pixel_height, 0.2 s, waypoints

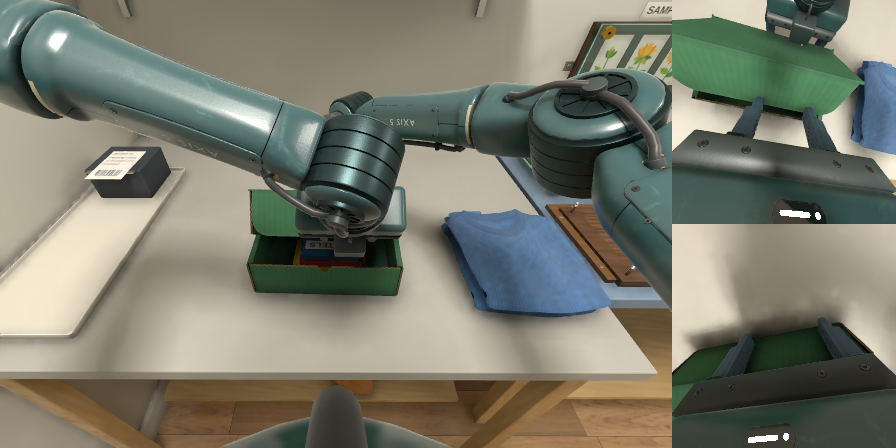R 26 403 469, -1 100 1, 100 1 -3, 90. L 17 292 306, 2 83 56, 100 0 -3, 55. Base. Head 0 42. Camera 435, 0 67 74, 100 0 0

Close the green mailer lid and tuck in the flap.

R348219021505501501500 L347245117491500501501 B500500500
